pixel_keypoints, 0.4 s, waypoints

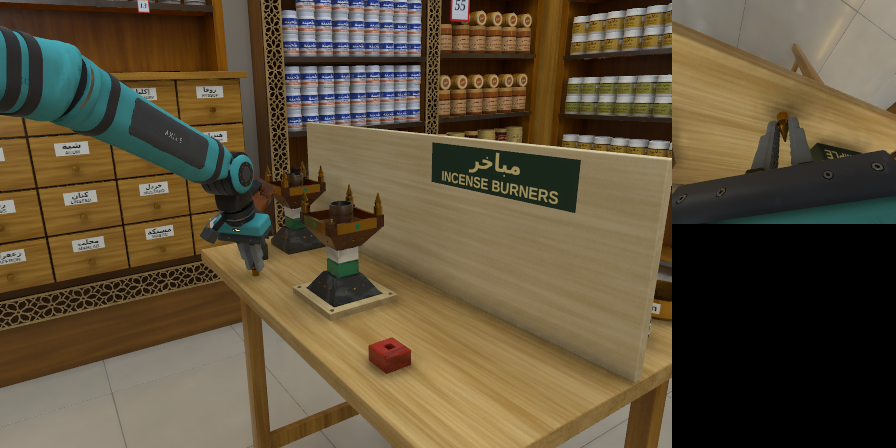R -177 87 1071, 15 83 54, -92 -8 38, 14. Camera 395, -3 -96 -27

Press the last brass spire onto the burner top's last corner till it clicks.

R403471493421542496414541491
